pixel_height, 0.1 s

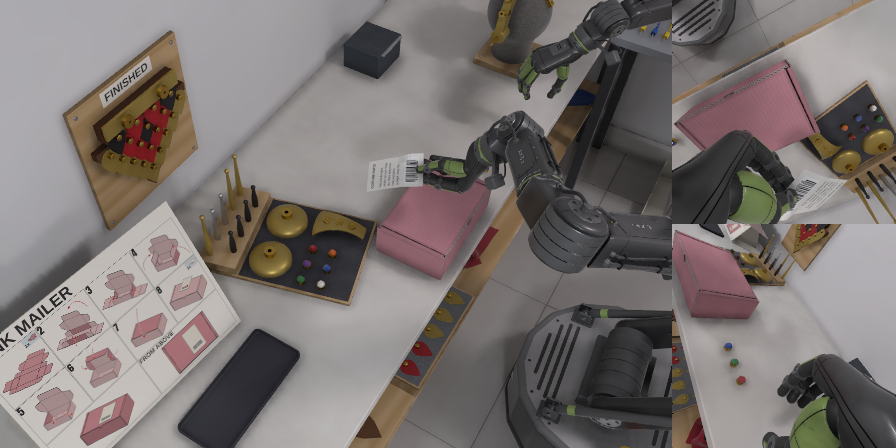R 474 1125 1313, -8 100 -1, -99 -8 -8, 42, tips 15 18 124, 21 75 125, 4 75 125, -12 76 122, -27 77 109. L 170 1049 988, -91 25 33, -26 -97 2, 0, tips 15 -40 123, 20 -51 125, 4 -50 125, -13 -47 122, -27 -48 109. Base. Camera 1262, 0 77 63, 100 0 0

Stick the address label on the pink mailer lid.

R520099140501481497501t500500500i500500500m500500500r500500500l500500500 L438172197499523496500t499490497i500506498m500504498r500500500l500500500 B500500500
